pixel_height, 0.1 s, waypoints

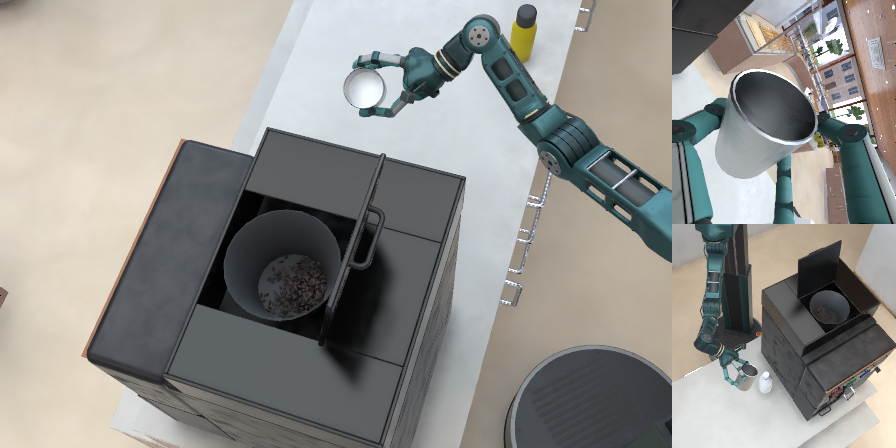R -74 1343 914, -93 28 24, 6 -53 85, 73, tips 0 -73 151, 26 15 152, -27 16 152. Camera 1828, -9 91 40, 100 10 0

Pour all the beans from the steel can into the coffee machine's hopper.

R391087399491504500486t500528501i483490493m515491495
